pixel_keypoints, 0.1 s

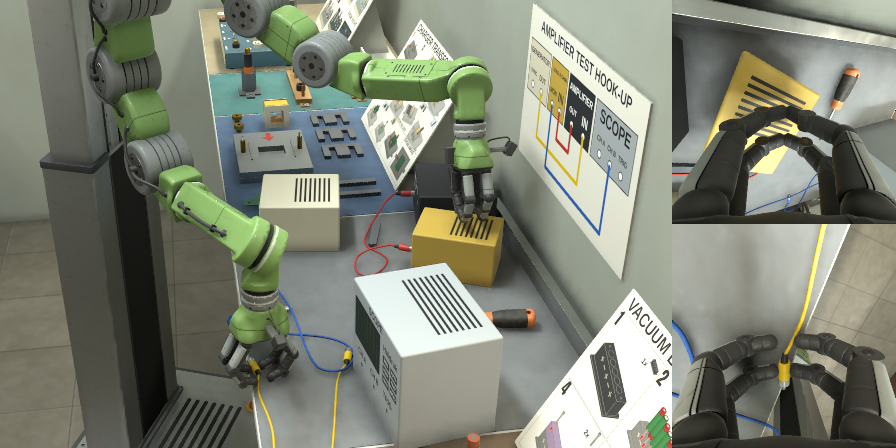R -128 257 1624, -4 88 47, -88 19 -44, 16, tips 18 -14 130, 18 18 131, -18 13 131, -18 -14 130. L 259 -16 1847, 6 98 21, 19 20 -96, 0, tips 18 7 143, 18 -3 144, -18 -5 142, -18 5 143. Base. Camera 1014, 0 -87 -49

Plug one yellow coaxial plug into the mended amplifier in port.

R424640501431725500415733502t500503500i500500500m500498500r500502500 L633393500636488500633485500t500480488i500529479m500529480r500471480 B500500500
